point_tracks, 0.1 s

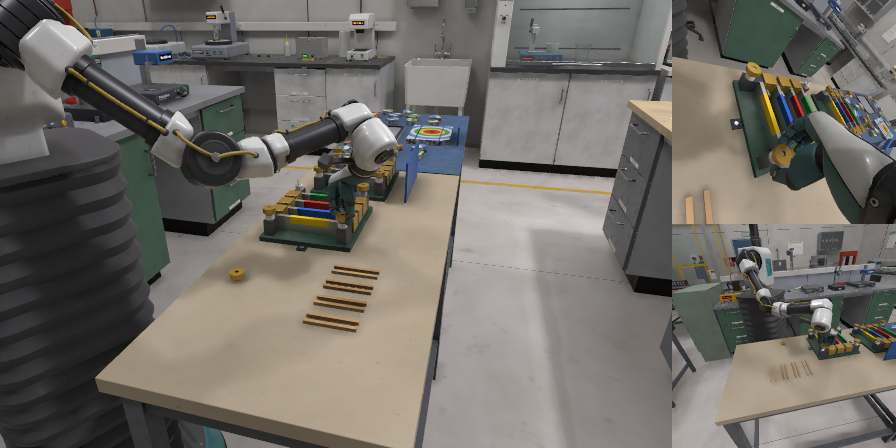R 15 -19 1083, 1 90 43, -48 -37 79, 34, tips 15 22 125, 21 71 126, 4 71 125, -12 72 122, -27 74 110. Base. Camera 1381, -1 -90 -43
0: (341.2, 165.1, 1.031)
1: (347.6, 219.2, 1.062)
2: (336.0, 210.7, 1.105)
3: (0.015, 0.022, 0.125)
4: (0.021, 0.071, 0.126)
5: (0.004, 0.071, 0.125)
6: (-0.012, 0.072, 0.122)
7: (-0.027, 0.074, 0.110)
base: (0.000, 0.000, 0.000)

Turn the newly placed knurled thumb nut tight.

0: (341.0, 165.6, 1.032)
1: (346.8, 219.2, 1.064)
2: (336.7, 211.8, 1.102)
3: (0.015, 0.027, 0.125)
4: (0.021, 0.067, 0.126)
5: (0.004, 0.068, 0.125)
6: (-0.012, 0.068, 0.122)
7: (-0.027, 0.072, 0.110)
